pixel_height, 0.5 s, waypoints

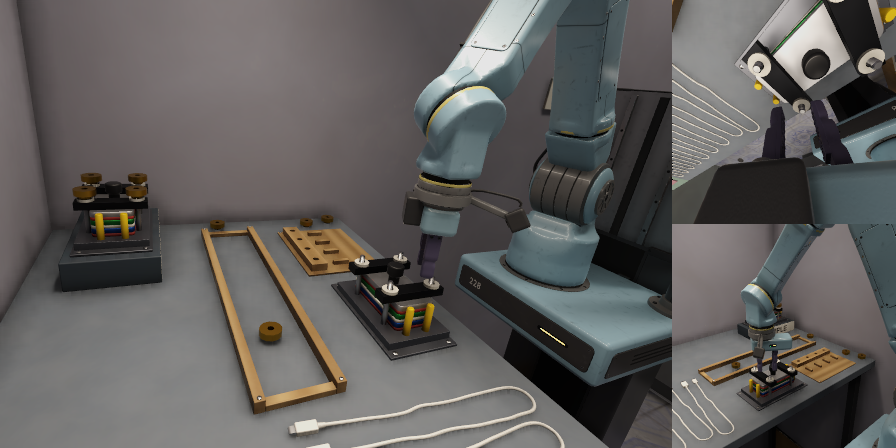R 145 216 462, 0 100 -1, 10 1 100, 28. Camera 318, 4 34 94, 99 -11 0

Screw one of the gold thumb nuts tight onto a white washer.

R353274092500392500503
